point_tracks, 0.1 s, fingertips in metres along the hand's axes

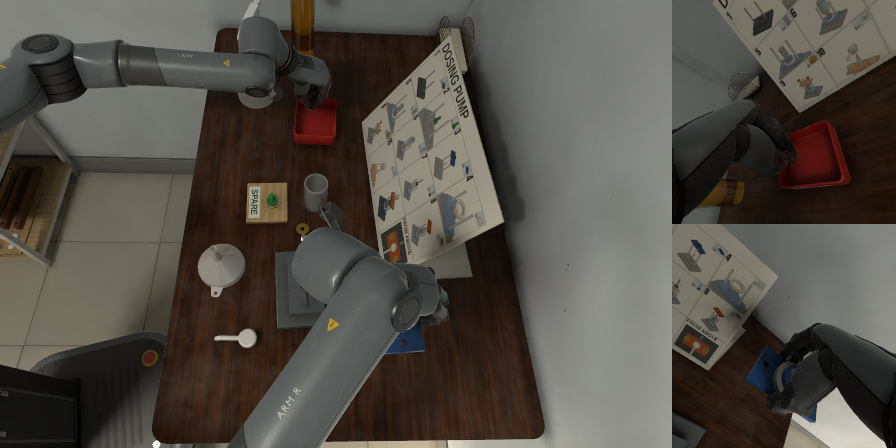R 93 113 632, -5 46 89, 100 -6 8, 53, tips 16 12 124, 27 81 125, 6 82 125, -16 82 121. L -56 -283 979, -10 33 94, -94 27 -19, 0, tips 17 -38 123, 24 -51 123, 6 -58 125, -13 -50 121. Camera 844, 5 -45 -89
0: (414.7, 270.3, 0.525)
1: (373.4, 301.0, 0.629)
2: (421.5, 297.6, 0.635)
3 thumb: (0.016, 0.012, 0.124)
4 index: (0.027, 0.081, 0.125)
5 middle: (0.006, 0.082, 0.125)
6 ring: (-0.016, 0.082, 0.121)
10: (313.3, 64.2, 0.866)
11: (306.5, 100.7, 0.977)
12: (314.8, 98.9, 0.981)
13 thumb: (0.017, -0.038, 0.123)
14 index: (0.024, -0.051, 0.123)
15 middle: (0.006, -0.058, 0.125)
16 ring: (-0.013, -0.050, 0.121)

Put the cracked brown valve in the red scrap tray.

0: (414.5, 270.1, 0.525)
1: (378.3, 300.5, 0.629)
2: (416.5, 297.8, 0.634)
3 thumb: (0.017, 0.035, 0.120)
4 index: (0.027, 0.069, 0.124)
5 middle: (0.006, 0.074, 0.123)
6 ring: (-0.016, 0.079, 0.121)
10: (313.1, 64.3, 0.866)
11: (306.5, 100.8, 0.977)
12: (314.8, 98.9, 0.980)
13 thumb: (0.017, -0.049, 0.120)
14 index: (0.024, -0.050, 0.123)
15 middle: (0.006, -0.046, 0.119)
